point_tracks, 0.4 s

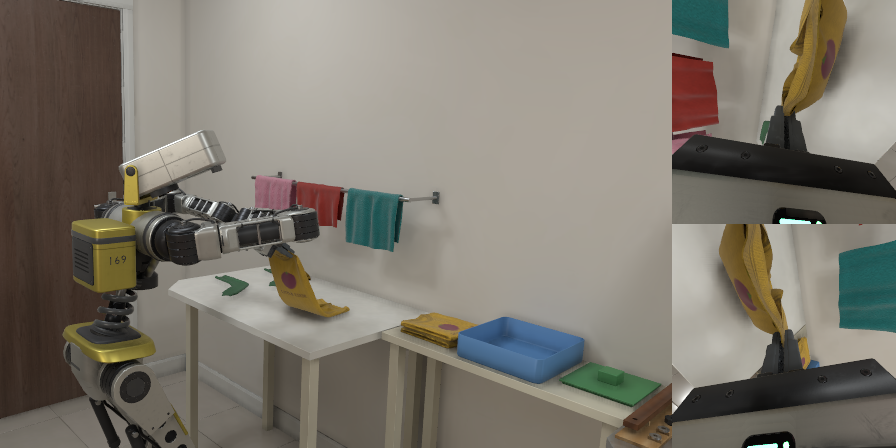R -151 93 1936, 57 51 65, 45 -85 27, 4. L -238 75 2030, 57 51 65, -45 85 -27, 3. Base. Camera 649, 4 -99 -16
0: (264.5, 233.5, 1.858)
1: (286.6, 255.0, 1.933)
2: (290.1, 248.7, 1.940)
10: (241.3, 227.5, 1.952)
11: (263.3, 248.2, 2.027)
12: (266.6, 242.3, 2.033)
base: (0.000, 0.000, 0.000)

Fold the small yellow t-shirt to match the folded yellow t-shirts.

0: (273.7, 211.6, 1.870)
1: (294.6, 234.7, 1.944)
2: (297.8, 229.3, 1.950)
10: (249.8, 206.6, 1.963)
11: (270.8, 228.6, 2.037)
12: (273.7, 223.8, 2.042)
